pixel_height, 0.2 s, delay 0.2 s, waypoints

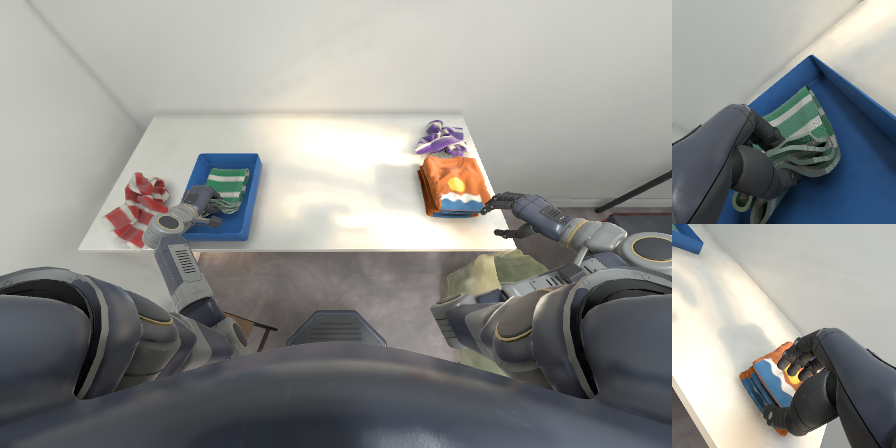R 391 489 267, -19 93 32, -46 -37 80, 44, tips 15 17 124, 21 76 126, 4 77 126, -13 77 122, -27 79 109. L -395 630 412, 0 94 35, 0 35 -94, 7, tips 16 -31 126, 22 -53 126, 4 -53 126, -13 -50 122, -28 -51 110. Base. Head 0 62. Camera 666, 0 88 47, 100 0 0

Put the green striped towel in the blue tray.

R492220178500500500501t500500500i500499500m500500499r500500500l499498500 L217204035499500500540t500515499i499475499m500476499r500475500l500473499
